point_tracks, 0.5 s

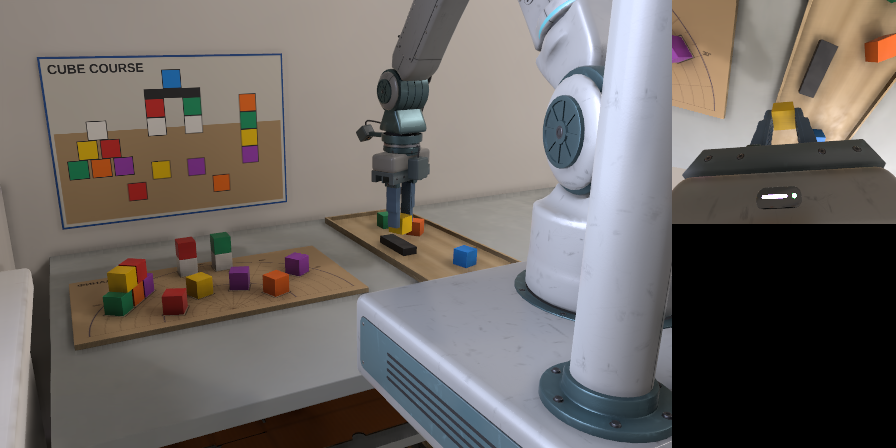R 115 -10 1054, 1 96 29, 66 -23 72, 29. Base. Camera 382, -1 -96 -29
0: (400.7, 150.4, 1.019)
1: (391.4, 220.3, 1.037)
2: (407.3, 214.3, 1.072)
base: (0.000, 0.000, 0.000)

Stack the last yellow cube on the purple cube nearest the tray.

0: (334.3, 155.8, 0.985)
1: (331.5, 226.2, 1.012)
2: (338.1, 223.2, 1.028)
